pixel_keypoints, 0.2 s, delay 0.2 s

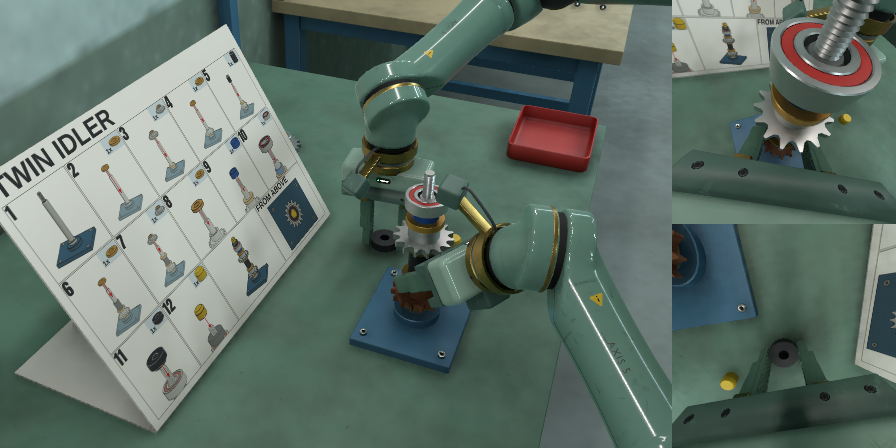R 67 18 974, 0 80 60, -95 -19 25, 37. L 99 58 822, -46 16 87, 80 -35 49, 42. Base. Camera 610, 0 -80 -60

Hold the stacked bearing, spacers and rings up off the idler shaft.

R551410502574529500522513505 L658501460604513463570539468 B500500500
